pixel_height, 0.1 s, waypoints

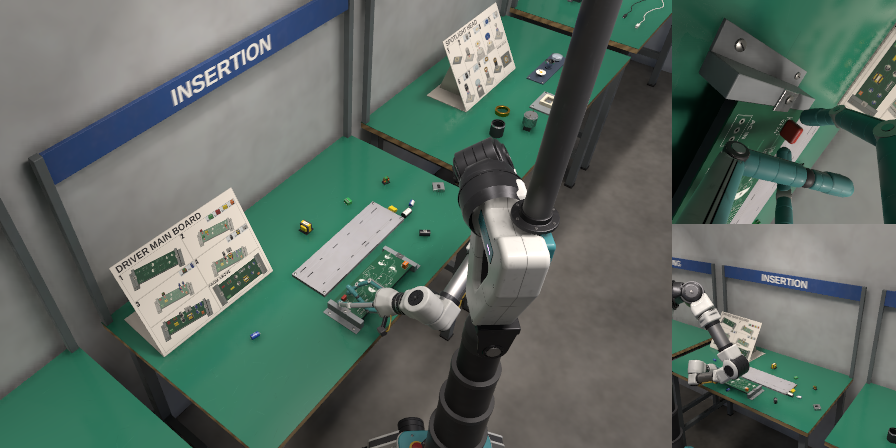R 31 1475 1132, -66 57 48, -46 -82 34, 55, tips 0 53 154, 21 12 200, -21 12 200. Base. Camera 1513, 0 71 70, 100 0 0

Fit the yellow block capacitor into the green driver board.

R352288077491505500501t500500500i500500500m500500500 B500500500
